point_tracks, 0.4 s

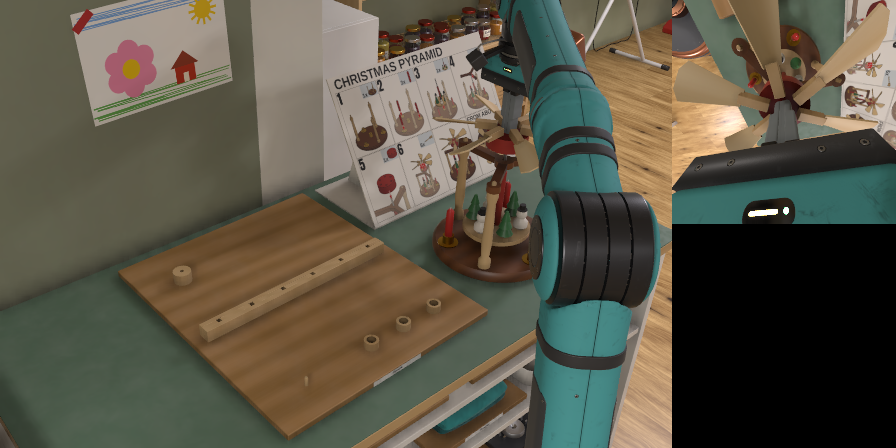R 296 -169 1346, 0 83 55, -63 -43 65, 0. Camera 848, 0 -84 -55
0: (517.6, 57.5, 1.280)
1: (512.9, 126.2, 1.340)
2: (503.8, 122.1, 1.353)

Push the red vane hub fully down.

0: (518.6, 54.5, 1.279)
1: (513.8, 123.5, 1.338)
2: (504.7, 119.4, 1.351)
